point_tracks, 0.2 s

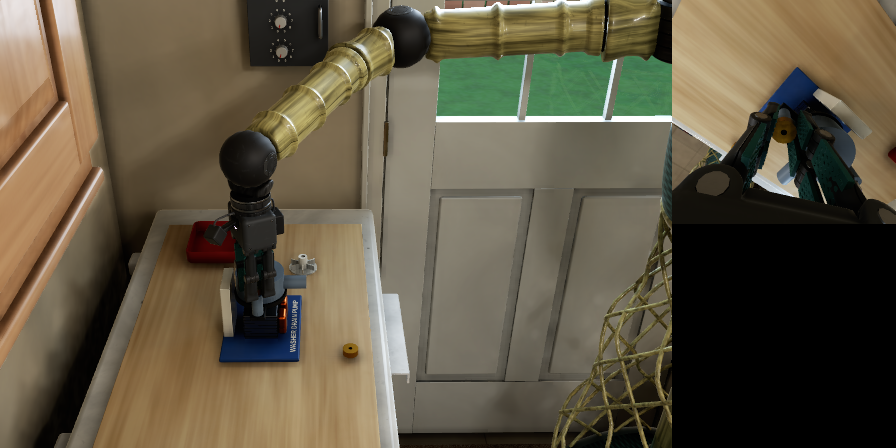R -134 100 1255, 0 86 51, -43 -46 78, 23. Base. Camera 1738, 0 -86 -51
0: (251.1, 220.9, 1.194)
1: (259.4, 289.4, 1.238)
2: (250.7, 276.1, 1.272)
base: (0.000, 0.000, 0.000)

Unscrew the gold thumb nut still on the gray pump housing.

0: (251.5, 219.9, 1.193)
1: (257.8, 291.5, 1.231)
2: (252.8, 272.4, 1.278)
